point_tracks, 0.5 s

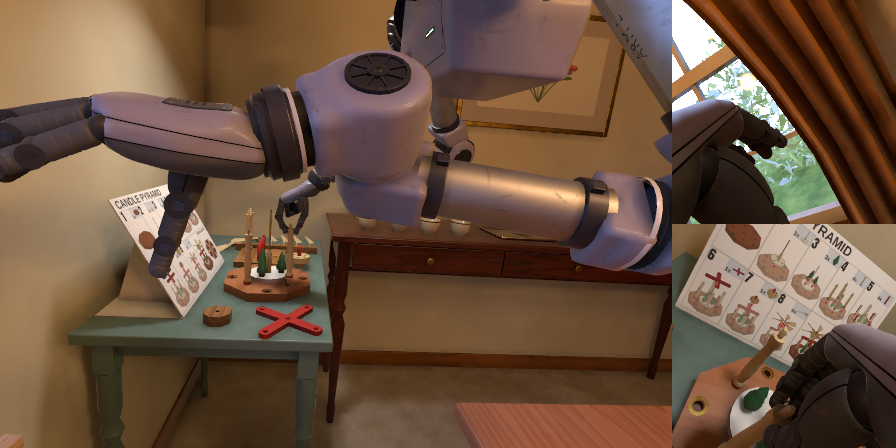R -119 14 991, -9 98 20, -99 -11 10, 11, tips 15 35 124, 22 62 125, 5 60 125, -12 43 56, -28 40 51. L -179 -2 266, -67 73 14, 71 57 42, 96, tips 15 12 123, 26 -105 124, 5 -106 125, -16 -106 122, -40 -102 103. Base. Camera 406, 7 -98 -20
0: (293.7, 183.7, 0.967)
1: (296.3, 228.8, 0.989)
2: (285.0, 227.5, 0.993)
3: (0.015, 0.035, 0.124)
4: (0.022, 0.062, 0.125)
5: (0.005, 0.060, 0.125)
6: (-0.012, 0.043, 0.056)
7: (-0.028, 0.040, 0.051)
10: (188.8, 89.8, 0.249)
11: (160.1, 262.0, 0.290)
12: (-0.4, 169.6, 0.241)
13: (0.015, 0.012, 0.123)
14: (0.026, -0.105, 0.124)
15: (0.005, -0.106, 0.125)
16: (-0.016, -0.106, 0.122)
17: (-0.040, -0.102, 0.103)
base: (0.000, 0.000, 0.000)

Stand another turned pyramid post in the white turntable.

0: (294.1, 188.1, 0.970)
1: (293.9, 232.8, 0.992)
2: (286.6, 231.8, 0.994)
3: (0.017, 0.048, 0.120)
4: (0.021, 0.054, 0.122)
5: (0.005, 0.054, 0.123)
6: (-0.012, 0.042, 0.056)
10: (188.4, 89.6, 0.249)
11: (159.7, 261.9, 0.290)
12: (-0.9, 169.3, 0.241)
